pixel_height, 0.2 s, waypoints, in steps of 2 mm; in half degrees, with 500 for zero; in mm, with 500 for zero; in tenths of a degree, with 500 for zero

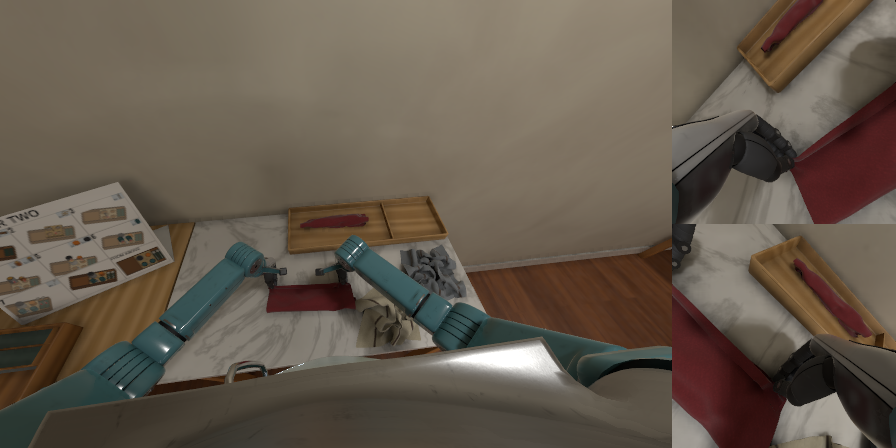R 22 698 301, 4 93 -37, -10 37 92, 0, tips 15 44 122, 20 53 125, 4 52 124. L -208 700 288, 4 93 -37, 11 -37 -92, 0, tips 14 -44 122, 22 -52 125, 5 -54 125. Base. Camera 1563, 0 79 61, 100 0 0

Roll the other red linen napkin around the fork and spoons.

R341279432t505527485i499479490m501492496 L271284431t505472485i497520490m500510495 B500500500
